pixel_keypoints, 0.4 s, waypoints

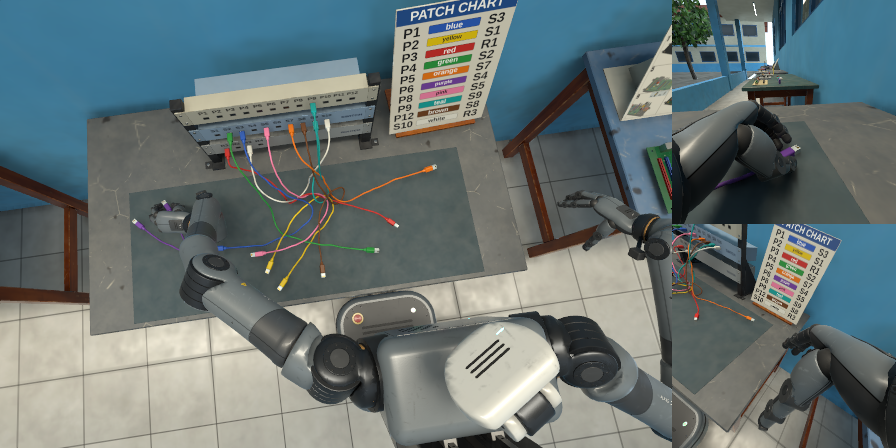R 596 0 993, -28 32 91, -32 -92 22, 96, tips 17 -13 122, 29 106 123, 6 107 125, -18 107 121. L -512 -50 1216, -40 -37 84, 91 -24 33, 20, tips 17 -28 123, 25 -65 124, 6 -65 124, -13 -40 67. Base. Camera 1196, 0 -21 -98

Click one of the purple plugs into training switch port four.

R782473500t500500500i500500500m500500500r500500500 L335497503338473502327476504t499498500i500502500m500502500r500500500 B500500500
